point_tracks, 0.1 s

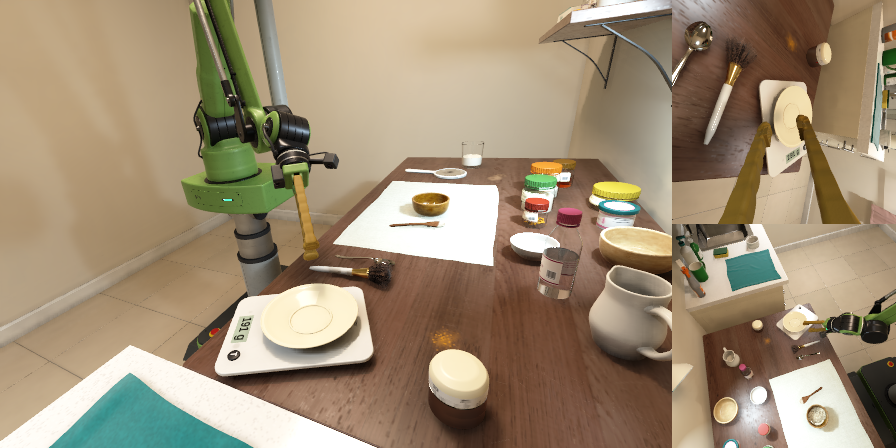R -45 39 571, 22 89 -39, 8 -42 -91, 39. Camera 357, -10 -91 -40
0: (297.4, 187.3, 0.618)
1: (309.1, 250.8, 0.598)
2: (309.3, 239.0, 0.545)

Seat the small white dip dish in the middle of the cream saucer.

0: (324.5, 177.5, 0.611)
1: (335.3, 245.0, 0.621)
2: (341.4, 228.9, 0.528)
